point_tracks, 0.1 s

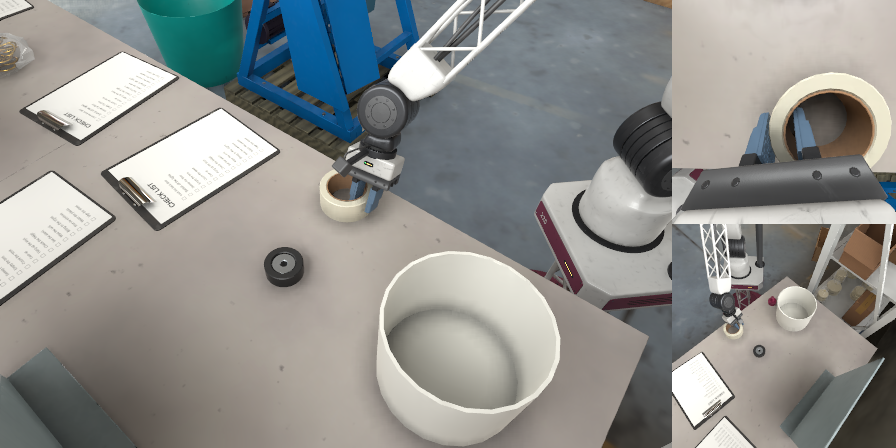R 54 -45 925, -20 84 50, -85 -40 34, 24. Camera 722, -1 -63 -78
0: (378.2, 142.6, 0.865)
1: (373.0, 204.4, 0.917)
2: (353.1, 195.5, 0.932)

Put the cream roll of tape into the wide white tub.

0: (378.7, 139.2, 0.859)
1: (367.7, 199.2, 0.915)
2: (358.7, 195.1, 0.922)
